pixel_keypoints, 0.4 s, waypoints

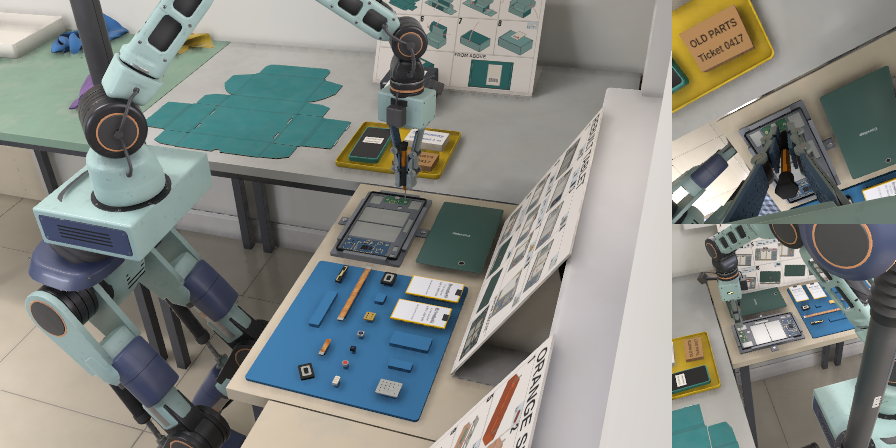R 139 -94 1515, 4 85 52, 84 26 -48, 11. Base. Camera 1642, -8 -82 -57

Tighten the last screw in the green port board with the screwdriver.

R563345501560430494572426507
